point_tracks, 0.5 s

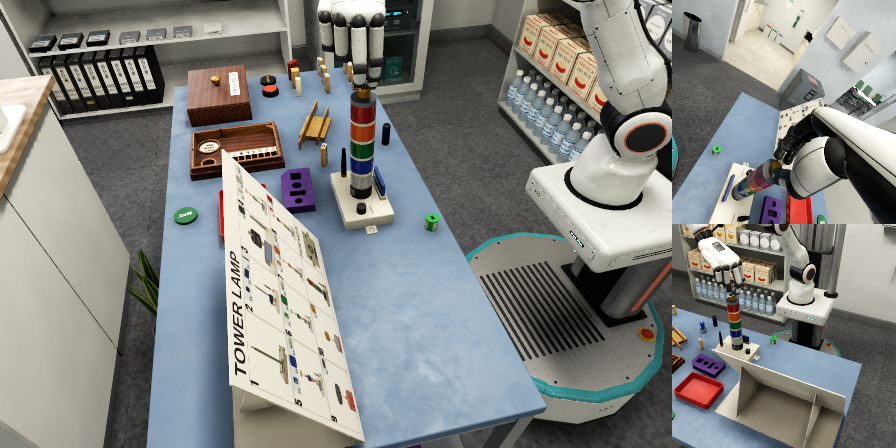R 54 -275 821, 3 73 68, -3 69 -73, 13, tips 22 50 175, 33 84 177, 9 86 177, -14 59 84, -31 57 77. Base. Camera 710, -2 -70 -71
0: (365.8, 4.3, 0.738)
1: (364.4, 69.7, 0.833)
2: (364.8, 77.7, 0.808)
3: (0.022, 0.050, 0.175)
4: (0.033, 0.084, 0.177)
5: (0.009, 0.086, 0.177)
6: (-0.014, 0.059, 0.084)
7: (-0.031, 0.057, 0.077)
base: (0.000, 0.000, 0.000)

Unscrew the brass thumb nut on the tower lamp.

0: (368.5, 4.9, 0.739)
1: (372.5, 69.6, 0.835)
2: (357.1, 78.8, 0.807)
3: (0.021, 0.042, 0.176)
4: (0.034, 0.091, 0.178)
5: (0.009, 0.091, 0.177)
6: (-0.014, 0.059, 0.090)
7: (-0.030, 0.056, 0.082)
